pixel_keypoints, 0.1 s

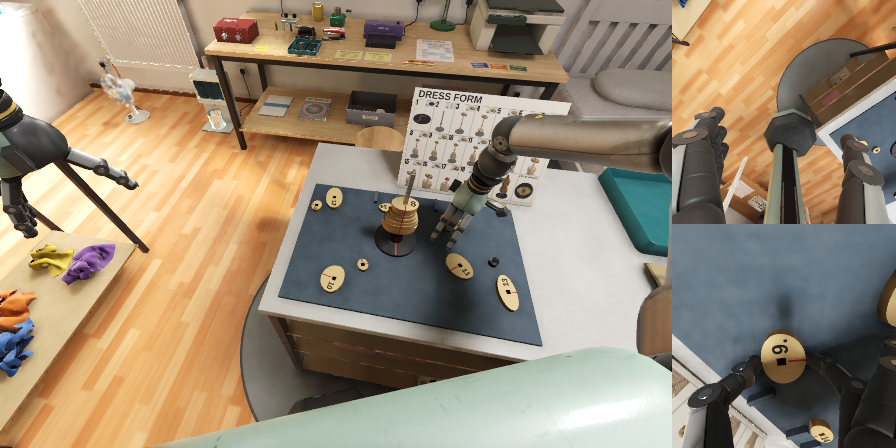R 342 -10 836, -8 57 82, -58 64 -51, 48, tips 0 -34 145, 23 102 129, 0 32 147, -23 103 129. L -425 -39 475, 0 61 79, 82 -45 35, 126, tips 0 76 145, 23 -74 147, 0 -74 147, -23 -74 147. Base. Camera 682, 0 -61 -79

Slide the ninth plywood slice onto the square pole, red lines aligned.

R635453499619485495612502504t500505499i500496503m500491497r500496503 L181372501 B500500500
